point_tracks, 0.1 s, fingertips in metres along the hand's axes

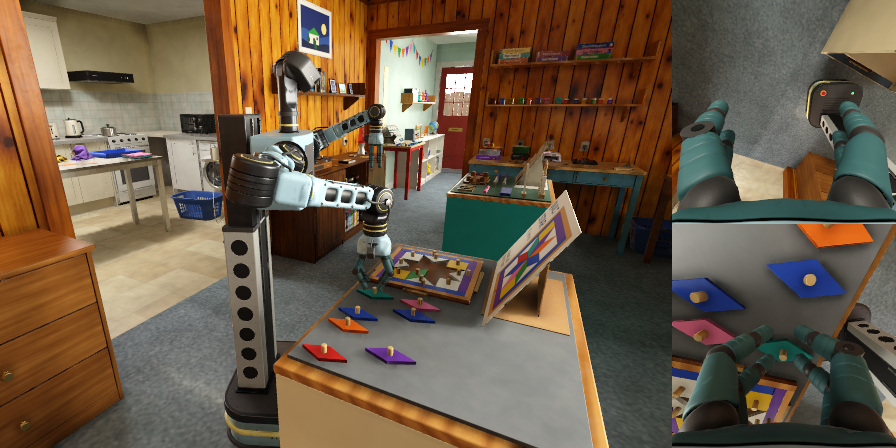R 96 149 931, 1 95 31, -98 -6 19, 20, tips 19 -18 131, 19 18 131, -19 19 131, -19 -18 131. L 176 -278 1630, 0 95 31, -6 31 -95, 112, tips 19 66 131, 19 -66 131, -19 -66 131, -19 66 131. Base. Camera 504, 0 -95 -31
0: (373.5, 237.2, 0.894)
1: (380.0, 281.4, 0.927)
2: (364.4, 280.1, 0.935)
3 thumb: (0.019, -0.018, 0.131)
4 index: (0.019, 0.018, 0.131)
5 middle: (-0.019, 0.019, 0.131)
6 ring: (-0.019, -0.018, 0.131)
10: (374.9, 134.5, 1.592)
11: (374.6, 164.0, 1.567)
12: (373.3, 159.6, 1.692)
13 thumb: (0.019, 0.066, 0.131)
14 index: (0.019, -0.066, 0.131)
15 middle: (-0.019, -0.066, 0.131)
16 ring: (-0.019, 0.066, 0.131)
base: (0.000, 0.000, 0.000)

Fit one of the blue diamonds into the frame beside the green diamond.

0: (363.0, 242.9, 0.864)
1: (370.0, 288.4, 0.897)
2: (354.0, 286.7, 0.906)
10: (374.9, 134.5, 1.592)
11: (374.6, 164.0, 1.567)
12: (373.4, 159.6, 1.692)
